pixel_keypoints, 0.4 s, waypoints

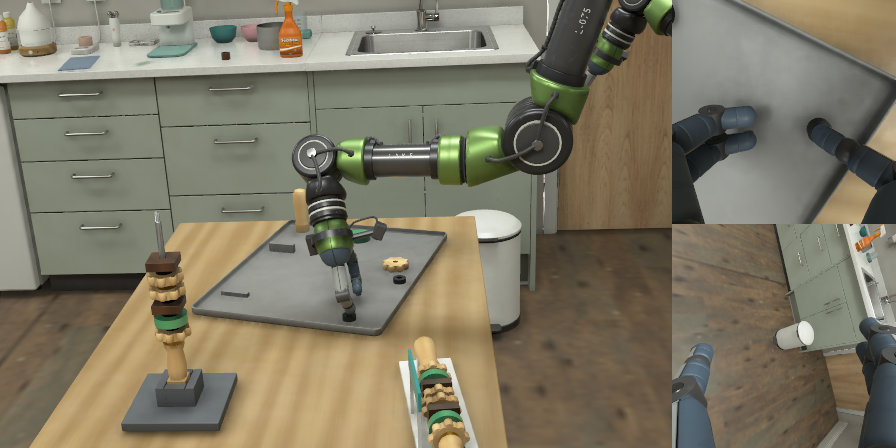R 482 -310 1979, -42 28 86, 15 -92 37, 126, tips 0 -75 146, 12 74 147, -12 74 147. L 25 130 1529, 24 89 38, -3 40 -92, 44, tips 0 31 130, 12 -30 131, -12 -30 131. Base. Camera 675, -6 -93 -35

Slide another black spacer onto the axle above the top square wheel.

R766240500t500500500i500500500m500500500 L499506489513618493514595486t500493500i500506500m500505500 B500500500
